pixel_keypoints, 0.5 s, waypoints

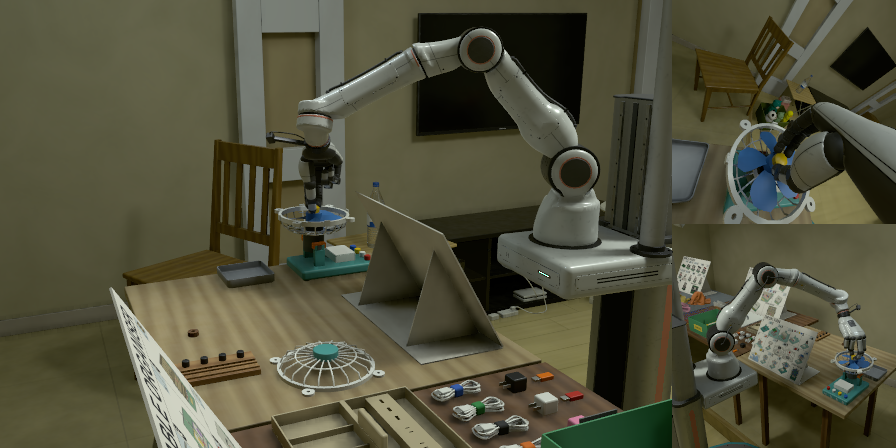R -63 -54 1906, 0 95 31, 5 -31 95, 19, tips 20 46 176, 34 84 177, 9 89 178, -14 61 79, -31 60 72. Base. Camera 631, -1 -97 -26

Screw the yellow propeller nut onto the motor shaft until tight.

R474404500475471505477468495t505520494i499493498m499487495r499500500l501500501 B500500500
